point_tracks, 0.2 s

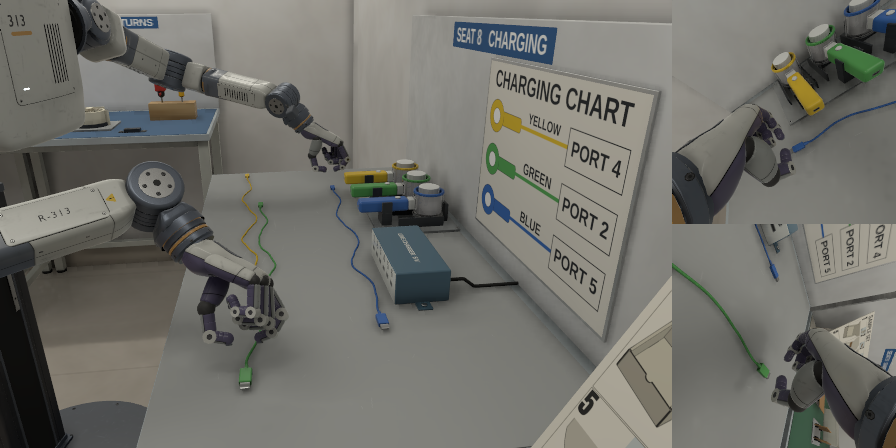R -114 154 660, 8 98 -16, 99 -6 9, 13, tips 17 27 106, 18 67 108, 6 44 74, -10 40 66, -22 39 60. L -14 -131 1382, 7 96 27, -99 10 -8, 6, tips 17 -31 105, 18 -62 106, 6 -43 73, -10 -40 66, -21 -39 59. Base. Camera 435, -1 -93 -38
0: (239.0, 251.0, 0.680)
1: (229.9, 347.7, 0.659)
2: (257.0, 345.4, 0.662)
3: (0.017, 0.027, 0.106)
4: (0.018, 0.067, 0.108)
5: (0.006, 0.044, 0.074)
6: (-0.010, 0.040, 0.066)
7: (-0.022, 0.039, 0.060)
10: (325.8, 126.2, 1.349)
11: (324.4, 173.1, 1.381)
12: (334.5, 172.2, 1.383)
13: (0.017, -0.031, 0.105)
14: (0.018, -0.062, 0.106)
15: (0.006, -0.043, 0.073)
16: (-0.010, -0.040, 0.066)
17: (-0.021, -0.039, 0.059)
base: (0.000, 0.000, 0.000)

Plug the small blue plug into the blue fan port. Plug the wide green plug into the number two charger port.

0: (239.0, 250.7, 0.680)
1: (229.9, 347.4, 0.659)
2: (257.0, 345.1, 0.662)
5: (0.006, 0.044, 0.075)
6: (-0.010, 0.040, 0.067)
7: (-0.020, 0.039, 0.060)
10: (325.8, 126.0, 1.349)
11: (324.1, 173.0, 1.380)
12: (334.8, 172.0, 1.382)
13: (0.017, -0.029, 0.106)
14: (0.017, -0.064, 0.107)
15: (0.006, -0.043, 0.074)
16: (-0.010, -0.040, 0.067)
